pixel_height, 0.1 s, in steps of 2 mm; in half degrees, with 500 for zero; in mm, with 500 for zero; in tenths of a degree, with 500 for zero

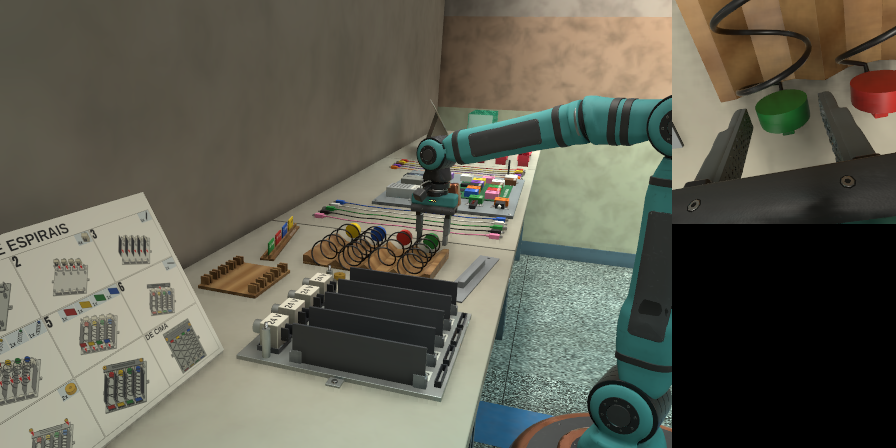R 259 459 1480, 0 100 0, -92 0 38, 56. Base. Camera 1348, 1 27 96, 100 -2 0

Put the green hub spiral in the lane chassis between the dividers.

R431238444500500500468 B500500500
